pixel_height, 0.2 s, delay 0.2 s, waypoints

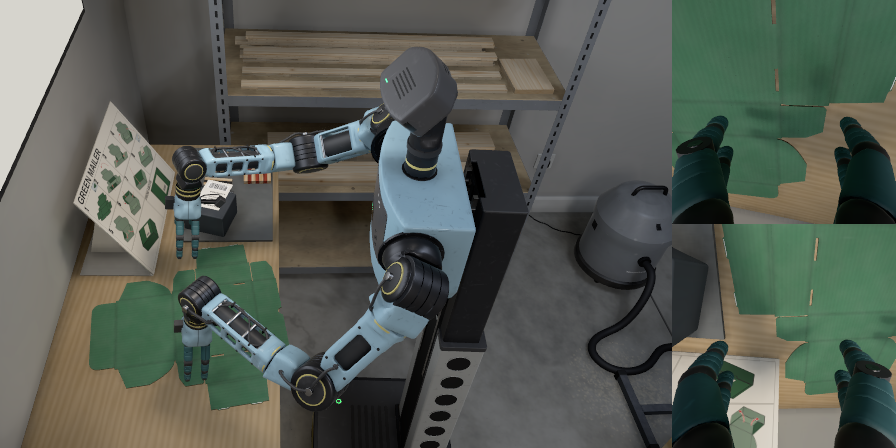R -308 1188 1127, -12 99 -12, 22 -10 -97, 112, tips 19 -66 131, 19 66 131, -19 66 131, -19 -66 131. L -247 1259 837, -15 98 8, 19 11 -98, 112, tips 19 66 131, 19 -66 131, -19 -66 131, -19 66 131. Base. Camera 1324, 4 70 71, 100 -6 0

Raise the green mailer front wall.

R185235136500500500500t500500500i500500500m500500500r500500500 L194348065499501501500i500500500m500500500 B512526508
